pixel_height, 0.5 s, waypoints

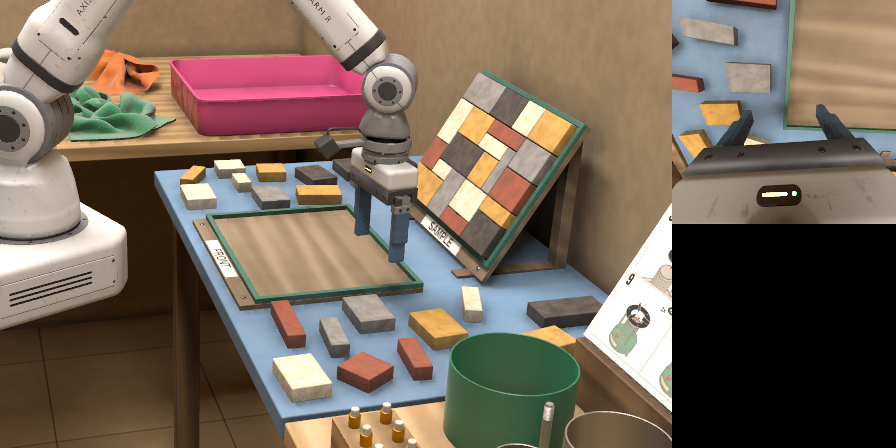R 88 570 1384, 0 100 0, -44 0 90, 91. Camera 661, 2 37 93, 100 -5 0

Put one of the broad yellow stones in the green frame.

R440301051500507499500
